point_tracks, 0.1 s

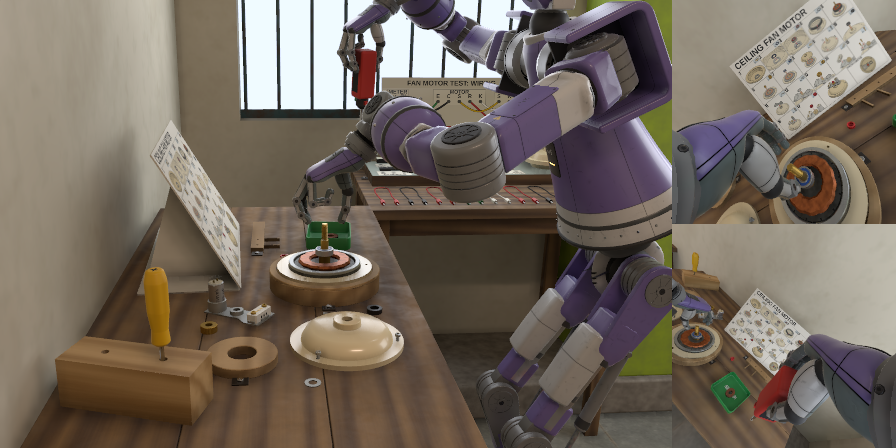R 58 -357 1579, -1 96 29, -95 8 -31, 36, tips 16 13 124, 24 63 126, 7 66 124, -10 43 55. L -22 -15 1316, -5 96 29, 100 3 7, 49, tips 15 -15 125, 24 -79 126, 6 -78 125, -10 -40 65. Base. Camera 509, 1 -96 -29
0: (362.1, 9.7, 1.544)
1: (372.3, 65.0, 1.587)
2: (349.1, 65.3, 1.570)
3: (0.016, 0.013, 0.124)
4: (0.024, 0.063, 0.126)
5: (0.007, 0.066, 0.124)
6: (-0.010, 0.043, 0.055)
10: (326.1, 152.5, 1.281)
11: (341.5, 215.7, 1.318)
12: (305.2, 214.7, 1.313)
13: (0.015, -0.015, 0.125)
14: (0.024, -0.079, 0.126)
15: (0.006, -0.078, 0.125)
16: (-0.010, -0.040, 0.065)
base: (0.000, 0.000, 0.000)

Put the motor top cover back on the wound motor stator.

0: (362.2, 9.2, 1.543)
1: (369.3, 64.6, 1.585)
2: (352.2, 64.8, 1.572)
3: (0.020, 0.057, 0.110)
4: (0.020, 0.042, 0.117)
5: (0.005, 0.047, 0.115)
10: (326.1, 152.6, 1.281)
11: (344.6, 215.8, 1.319)
12: (302.3, 214.7, 1.313)
13: (0.015, 0.005, 0.125)
14: (0.019, -0.099, 0.126)
15: (0.005, -0.048, 0.095)
16: (-0.010, -0.041, 0.066)
